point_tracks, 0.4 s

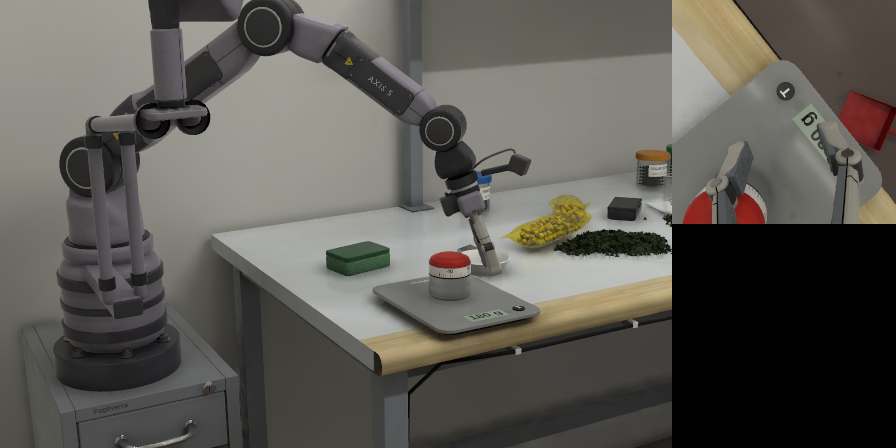R 218 51 1354, 35 93 14, 1 15 -99, 48. Camera 1240, -3 -97 -26
0: (461.0, 180.1, 1.337)
1: (484.8, 254.8, 1.388)
2: (493.1, 263.8, 1.320)

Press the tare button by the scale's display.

0: (464.4, 190.5, 1.330)
1: (495.8, 267.1, 1.355)
2: (498.3, 269.7, 1.335)
